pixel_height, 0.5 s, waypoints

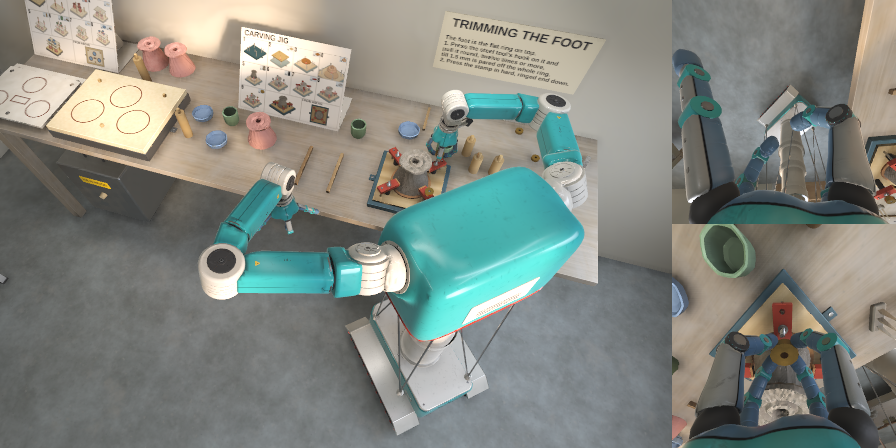R 345 1123 954, 0 100 0, -29 0 -96, 23, tips 0 -18 122, 19 0 122, 0 18 122, -17 0 122. L -148 1083 658, -1 100 0, -36 0 93, 22, tips 0 18 111, 94 0 110, 0 -17 111, -94 0 110. Base. Camera 1256, 0 86 52, 100 0 0

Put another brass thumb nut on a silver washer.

R437156113500500500485t500508496i487499494m502487494r511499495 L285222174500500500501t500500500i502500498m500500500r498500498 B500500500
